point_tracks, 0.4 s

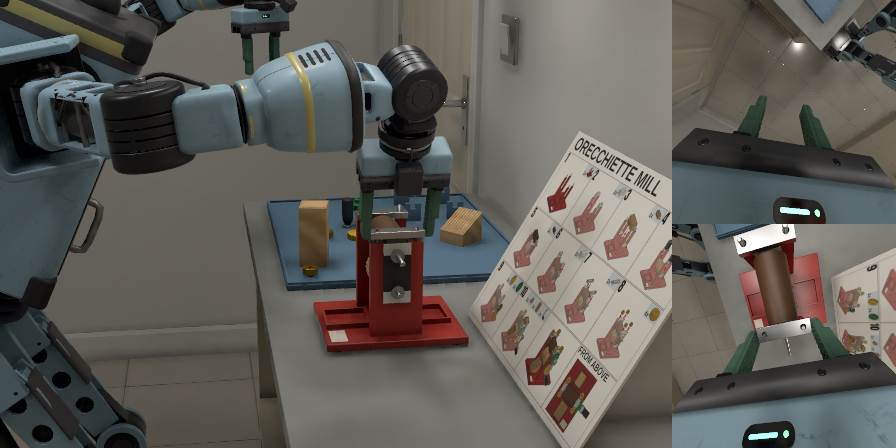R 79 3 1323, -4 81 58, 99 -4 13, 72. L -153 -321 2108, 1 96 29, -83 17 -53, 47. Base. Camera 543, -1 -96 -28
0: (404.0, 145.9, 1.253)
1: (361.4, 227.1, 1.317)
2: (431.1, 224.0, 1.329)
10: (258.9, 7.5, 2.074)
11: (246.4, 68.2, 2.090)
12: (274.7, 65.5, 2.126)
base: (0.000, 0.000, 0.000)

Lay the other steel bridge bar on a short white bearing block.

0: (404.5, 152.0, 1.255)
1: (357.0, 232.5, 1.318)
2: (435.6, 229.2, 1.332)
10: (258.8, 7.5, 2.074)
11: (246.3, 68.2, 2.091)
12: (274.6, 65.4, 2.126)
